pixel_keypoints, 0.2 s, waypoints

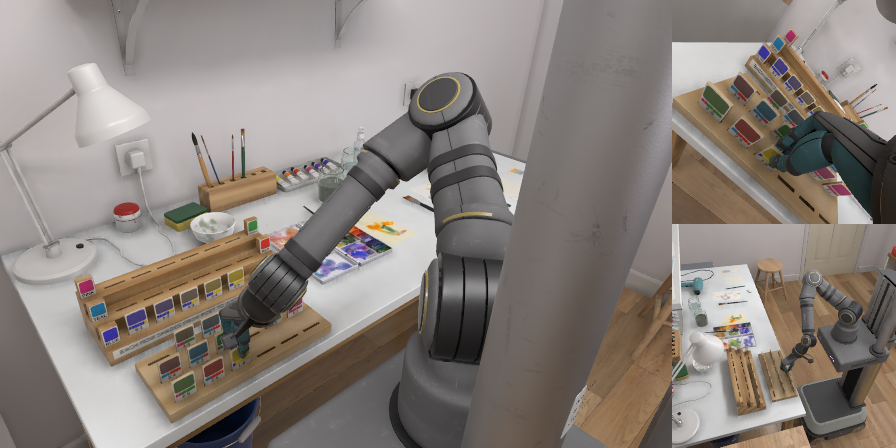R -159 206 801, -2 87 49, -66 -38 65, 2, tips 13 31 105, 18 46 106, 4 46 105. Base. Camera 634, 2 -87 -49

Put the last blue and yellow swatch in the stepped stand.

R397598500406689502401681498t500502499i500496499m500500499 B500500500
